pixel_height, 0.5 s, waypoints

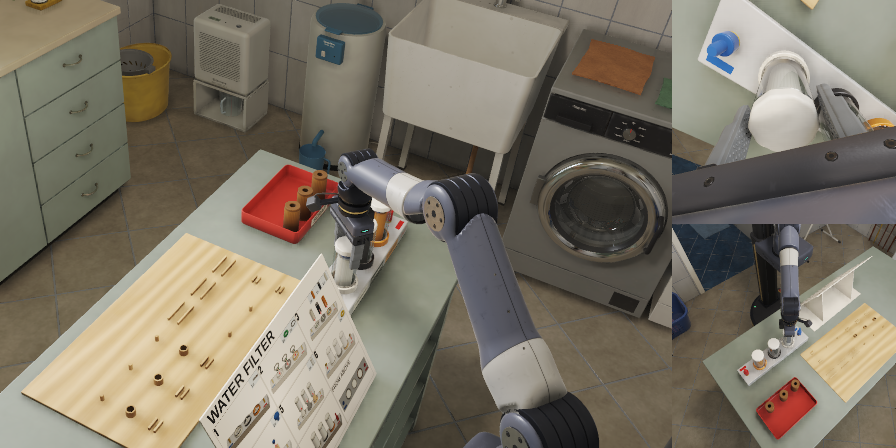R 135 1069 1200, 0 100 0, -43 0 90, 64. Base. Camera 1198, 7 64 77, 99 -10 0

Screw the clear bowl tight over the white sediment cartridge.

R346252129500427500500
